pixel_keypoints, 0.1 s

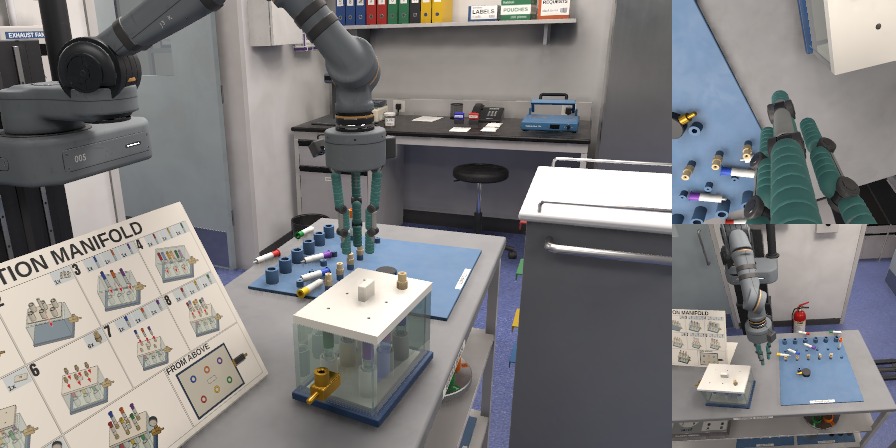R 38 34 1013, 4 95 31, -1 31 -95, 30. Base. Camera 509, -3 -95 -31

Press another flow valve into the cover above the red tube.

R508430547509519544509533547
